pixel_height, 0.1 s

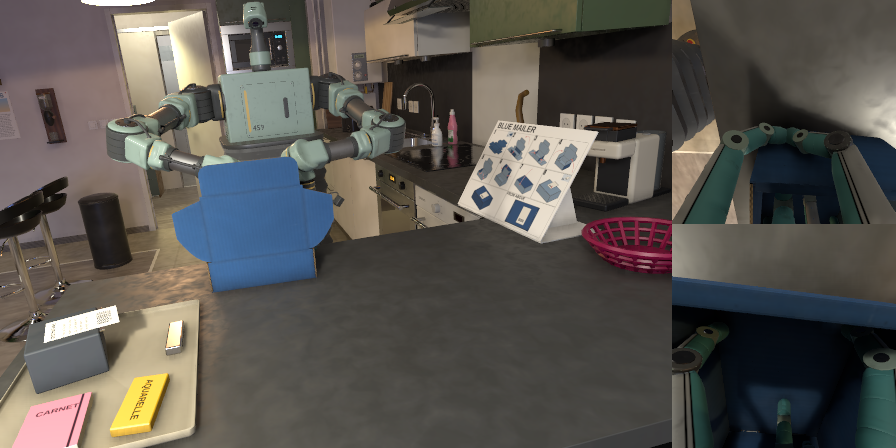R -263 436 1078, 0 100 0, 24 0 97, 135, tips 0 -75 146, 67 39 146, -64 37 147. L -105 425 1160, 0 100 -1, 72 -1 -69, 3, tips 0 8 142, 6 0 140, -12 -8 143. Base. Camera 451, -3 30 95, 100 9 0

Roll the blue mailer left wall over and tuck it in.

R244272008500499500496t500499500i494494501m499500500 L308249025501500500515t499481488i476509481m531517475 B535474549
